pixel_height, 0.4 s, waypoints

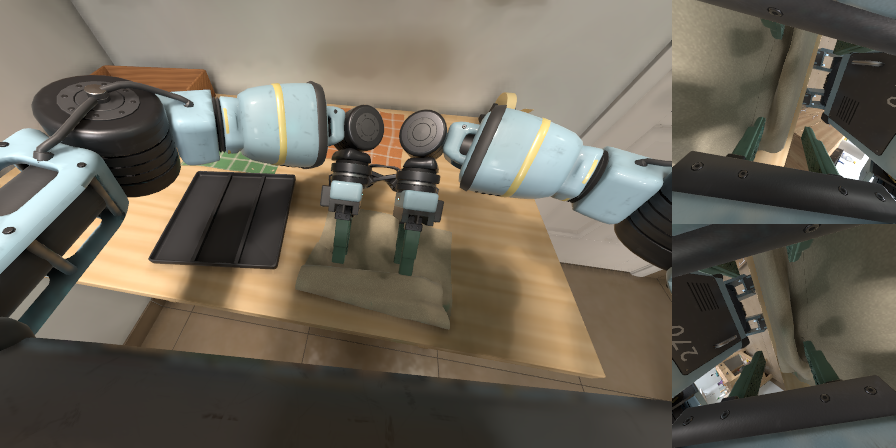R 116 376 183, -13 67 -73, 12 74 66, 54. L 8 378 204, -12 67 -73, -12 -74 -66, 51. Base. Head 5 55. Camera 429, 0 82 57, 100 0 0

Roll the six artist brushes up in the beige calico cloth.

R403267058535500494514 L340256057534500493516
